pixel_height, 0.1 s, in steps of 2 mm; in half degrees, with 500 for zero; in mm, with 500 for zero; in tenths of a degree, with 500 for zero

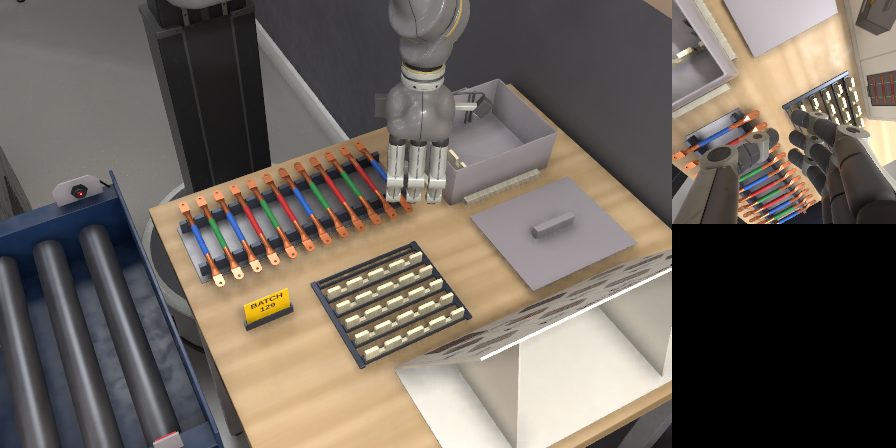R 112 752 740, -2 98 -18, -5 -18 -98, 12, tips 0 -19 176, 30 17 178, 0 17 178, -30 17 178. Base. Camera 1714, -1 75 66, 100 1 0

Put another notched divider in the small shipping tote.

R393217469498469499500t500500500i500499500m500499500r500500500 B500500500
